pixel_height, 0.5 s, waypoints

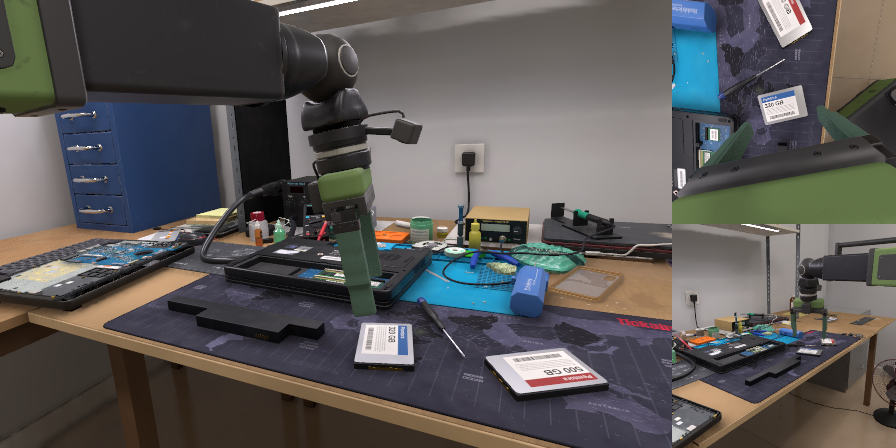R 31 183 464, 15 99 -3, -16 -1 -99, 110. Camera 272, -1 22 98, 100 5 0

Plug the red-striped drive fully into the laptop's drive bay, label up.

R433291087504562507500
